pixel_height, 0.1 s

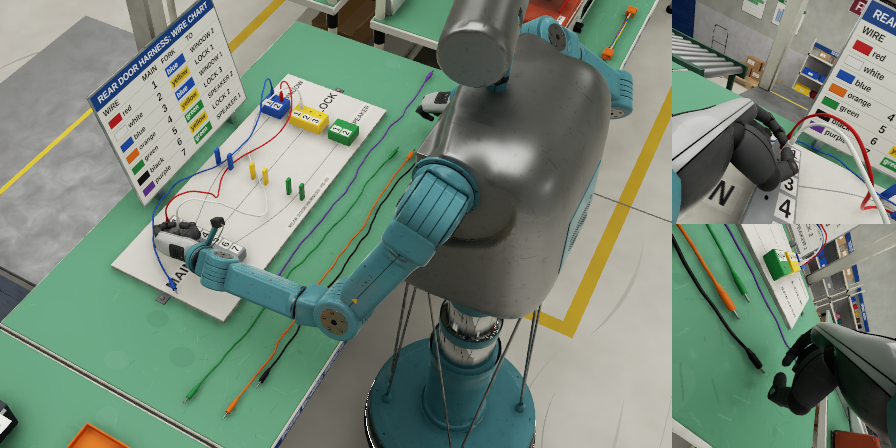R 244 1410 1515, 13 93 34, -89 -4 45, 5, tips 18 32 106, 18 62 108, 7 43 74. L -357 1378 1157, -6 41 91, 100 0 6, 0, tips 17 -34 107, 20 -54 108, 6 -45 62. Base. Camera 1443, -1 77 64, 100 1 0

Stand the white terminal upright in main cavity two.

R436121032500500500501t500500500i499500499m500500500 L177225060500500500499t501494497i501506496m500500500 B500500500
